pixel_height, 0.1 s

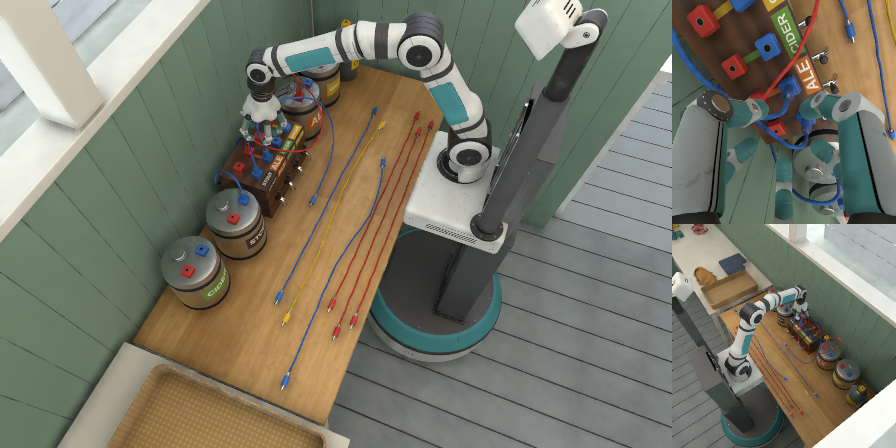R -225 1087 976, -13 99 1, -23 -2 -97, 57, tips 0 -37 146, 35 -11 146, 21 30 146, -22 29 147, -34 -12 147. Base. Camera 1395, 0 86 51, 100 0 0

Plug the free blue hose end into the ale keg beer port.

R261128318500500500501t500500500i500500500m500500500r500500500l500500500 B500500500
